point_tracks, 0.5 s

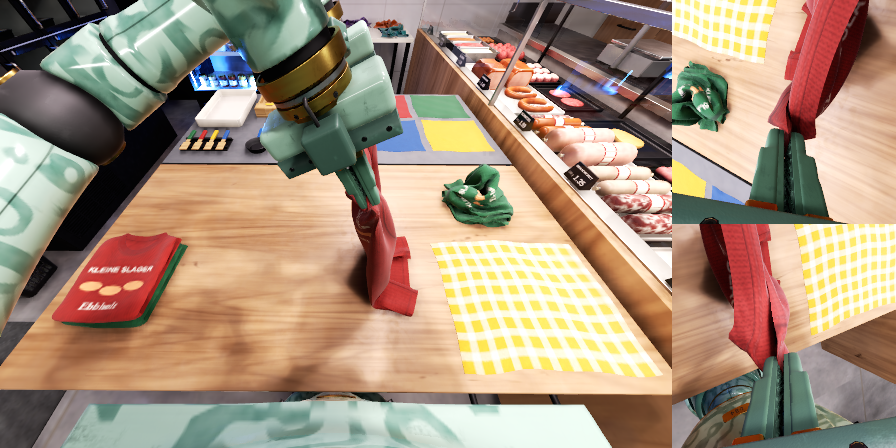R 36 -35 264, 43 56 70, 90 -27 -34, 3. L 39 -160 372, 44 57 69, -90 28 34, 3. Base. Head 0 52. Camera 1350, 0 -62 -78
0: (315.4, 96.3, 0.180)
1: (356.9, 196.7, 0.268)
2: (375.1, 190.7, 0.261)
10: (324.1, 46.4, 0.289)
11: (352.3, 129.7, 0.376)
12: (365.3, 123.7, 0.368)
base: (0.000, 0.000, 0.000)
head: (0.002, 0.901)

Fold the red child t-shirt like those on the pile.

0: (270.6, 146.7, 0.216)
1: (314.2, 222.0, 0.307)
2: (327.7, 218.7, 0.301)
10: (292.8, 86.0, 0.325)
11: (321.2, 154.7, 0.414)
12: (331.2, 151.1, 0.409)
head: (0.005, 0.901)
